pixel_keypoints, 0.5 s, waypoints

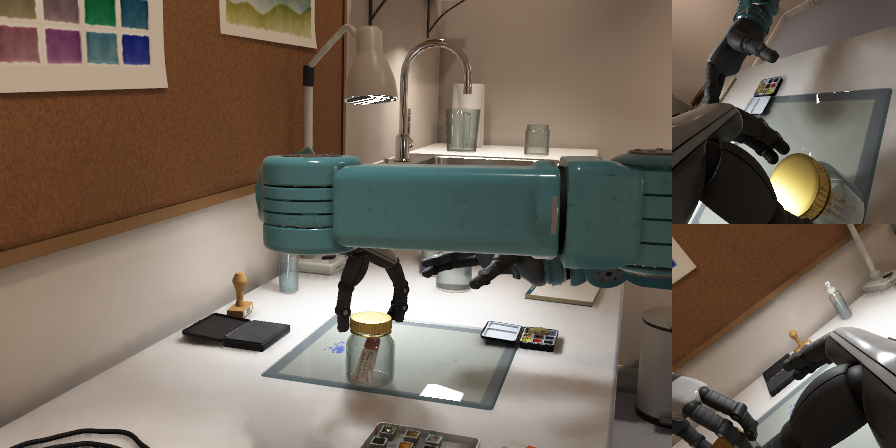R 170 73 1157, -86 28 -43, -49 -17 86, 96, tips 15 -10 124, 21 103 125, 4 104 125. L 49 128 1097, -1 98 18, -83 10 -55, 75, tips 15 -1 125, 22 -91 126, 4 -91 126. Camera 424, 1 -98 -18

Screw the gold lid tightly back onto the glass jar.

Rt500501500i500500500m500500500 L535479494505616493563599495t500500500i500499500m500498500
